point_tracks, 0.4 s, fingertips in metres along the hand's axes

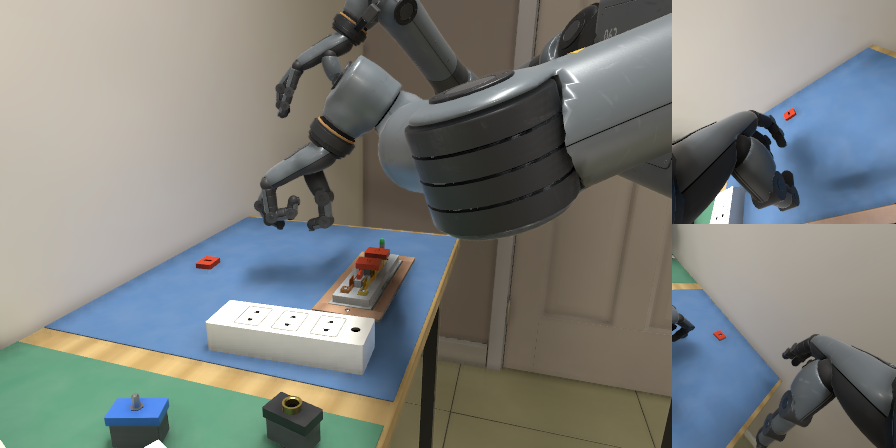R -37 -207 895, 1 95 30, -100 -1 8, 96, tips 17 -13 122, 29 106 123, 6 107 125, -18 107 121. L -60 10 722, 3 96 28, 99 0 -13, 21, tips 17 -21 108, 26 -72 110, 6 -44 72, -13 -40 65. Base. Camera 296, -1 -95 -30
0: (312.8, 38.0, 0.859)
1: (346.5, 108.5, 0.890)
2: (282.8, 108.9, 0.899)
3 thumb: (0.017, -0.013, 0.122)
4 index: (0.029, 0.106, 0.123)
5 middle: (0.006, 0.107, 0.125)
6 ring: (-0.018, 0.107, 0.121)
10: (289.2, 147.4, 0.688)
11: (308.1, 229.7, 0.720)
12: (280.5, 229.6, 0.725)
13 thumb: (0.017, -0.021, 0.108)
14 index: (0.026, -0.072, 0.110)
15 middle: (0.006, -0.044, 0.072)
16 ring: (-0.013, -0.040, 0.065)
base: (0.000, 0.000, 0.000)

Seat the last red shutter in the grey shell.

0: (312.8, 37.9, 0.859)
1: (346.5, 108.3, 0.890)
2: (282.8, 108.8, 0.899)
10: (224.2, 145.9, 0.718)
11: (243.6, 225.2, 0.750)
12: (217.6, 224.8, 0.754)
13 thumb: (0.018, -0.021, 0.108)
14 index: (0.026, -0.071, 0.110)
15 middle: (0.006, -0.044, 0.075)
16 ring: (-0.013, -0.040, 0.066)
